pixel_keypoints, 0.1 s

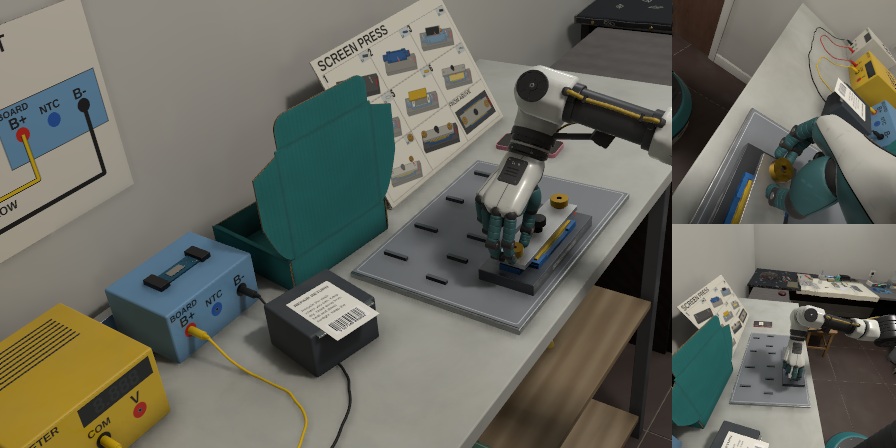R 270 34 1215, 12 83 54, -67 47 -57, 31, tips 15 25 124, 24 70 125, 7 71 125, -10 40 66, -21 39 60. Base. Camera 771, -12 -84 -53

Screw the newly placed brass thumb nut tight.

R675429500679519502672545497t500500500i500499500m500500500r500500499l500500500 B500500500
